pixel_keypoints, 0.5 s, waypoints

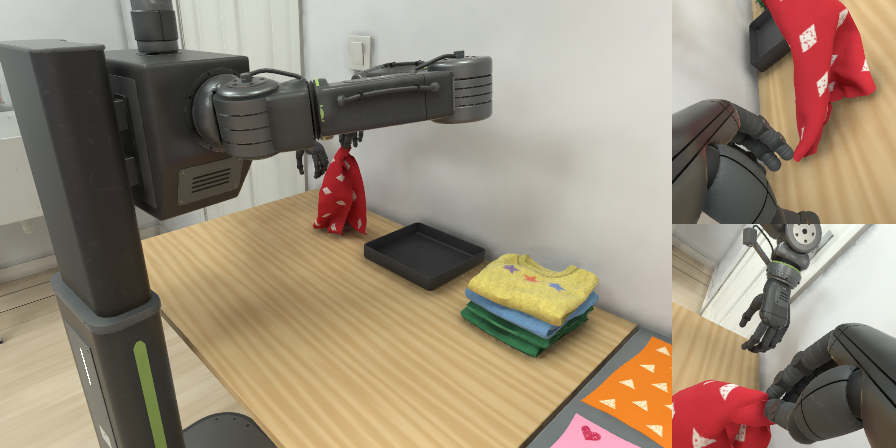R 26 -189 1144, -4 83 56, -30 -55 78, 0, tips 14 38 102, 18 49 106, 4 49 106, -11 42 102, -23 44 92. L -77 -148 1384, 1 91 42, -82 -24 53, 42, tips 13 -12 104, 18 -67 105, 3 -67 105, -11 -67 102, -23 -69 92. Base. Camera 1311, -1 -91 -42

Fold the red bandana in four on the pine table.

R513281485t501514493i499488495m500493497r500501500l500500500 L471340487462399490482406486t500501500i500499500m500500500r500500500l500500500
